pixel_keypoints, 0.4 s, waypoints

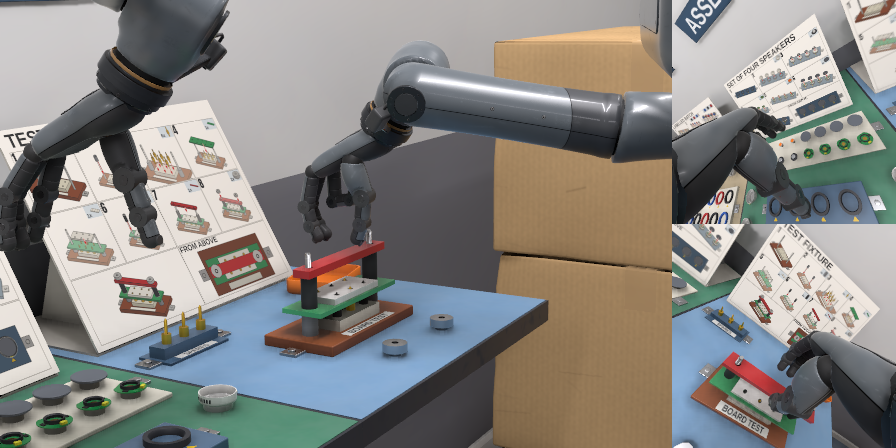R 3 9 1377, 2 98 20, -85 -9 53, 36, tips 17 21 124, 26 73 125, 6 73 125, -13 41 66. L -222 7 984, 3 98 20, 98 2 -22, 96, tips 17 13 122, 29 -106 123, 6 -107 125, -18 -107 121. Camera 419, -3 -98 -20

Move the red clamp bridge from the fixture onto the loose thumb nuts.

R501402505517545507490540502t500508500i500492500m500490500r500500500 L243311500313513500194509500
